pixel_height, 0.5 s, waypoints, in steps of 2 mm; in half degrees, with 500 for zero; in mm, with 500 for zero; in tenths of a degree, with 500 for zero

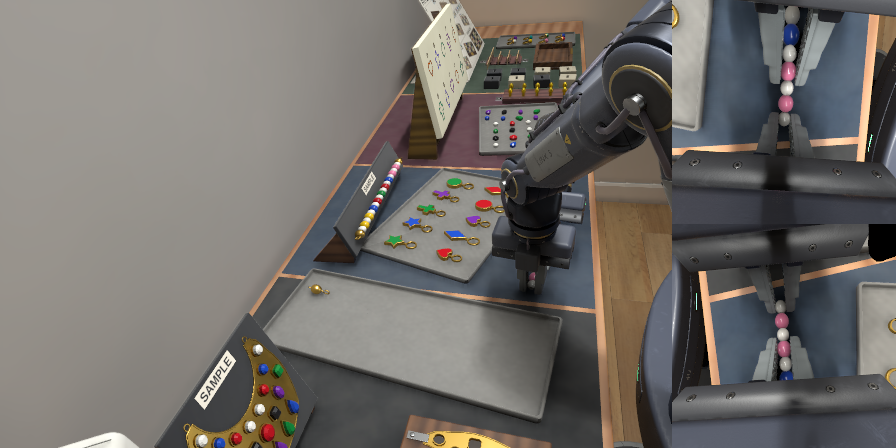R 264 584 733, -27 82 -50, -88 0 47, 15. L 236 586 680, 8 99 15, 88 0 -47, 12. Base. Camera 1440, -7 53 84, 99 14 0

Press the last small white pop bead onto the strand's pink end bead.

R537265428500500500485 L532278428500500500488 B500500500
